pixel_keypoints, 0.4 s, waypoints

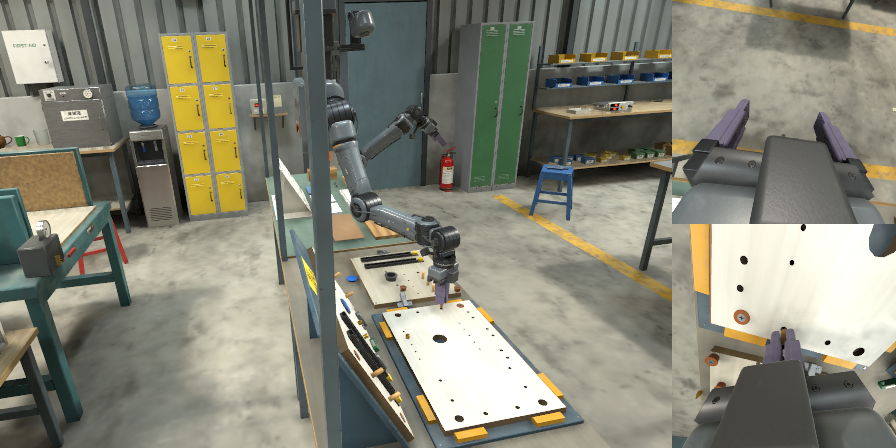R 335 239 1412, 3 93 37, -75 27 -60, 8. L 524 -422 2244, 70 58 42, 19 42 -89, 94. Base. Camera 821, -4 -93 -37

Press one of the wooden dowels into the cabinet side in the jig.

R606564503605612501602616505 L587351500 B500500500
